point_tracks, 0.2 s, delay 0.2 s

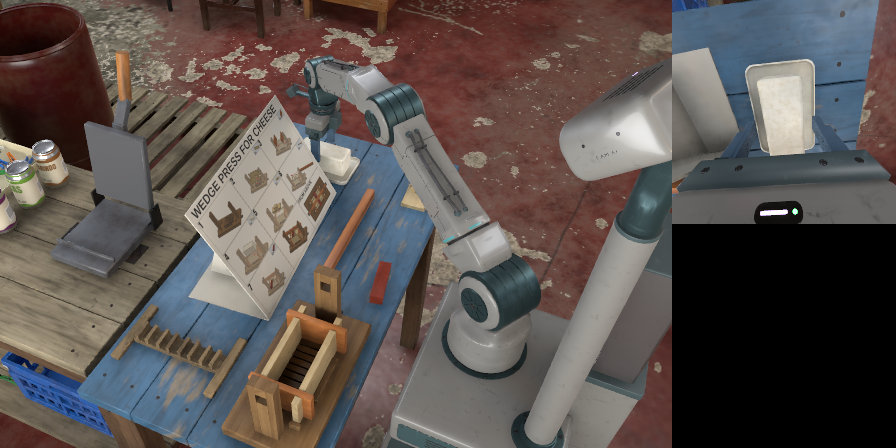R -32 -200 1642, 0 70 71, 42 -65 64, 80. Base. Camera 1888, 0 -70 -71
0: (321.9, 107.8, 1.557)
1: (314.4, 157.2, 1.610)
2: (330.8, 135.5, 1.674)
base: (0.000, 0.000, 0.000)

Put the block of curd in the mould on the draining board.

0: (321.9, 107.8, 1.557)
1: (317.1, 153.7, 1.621)
2: (328.2, 138.9, 1.664)
